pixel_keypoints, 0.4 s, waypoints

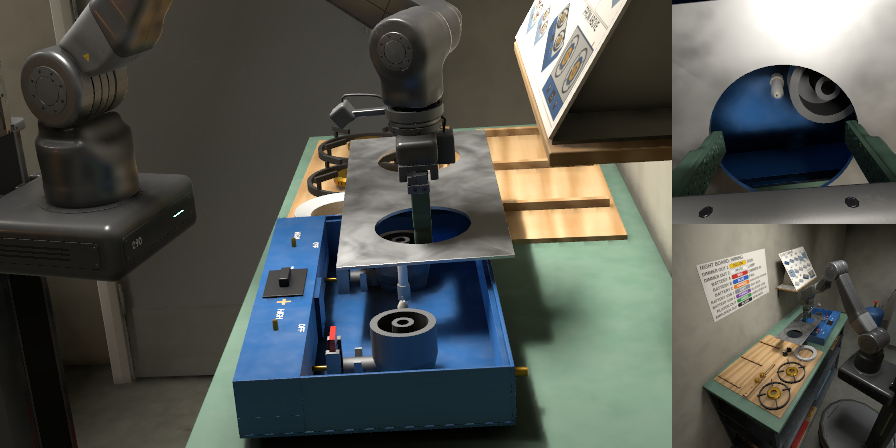R 107 -4 1389, 10 92 37, 5 -38 92, 101. Base. Camera 1416, -8 -94 -34

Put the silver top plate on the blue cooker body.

R571394429575575421579513435 B500500500
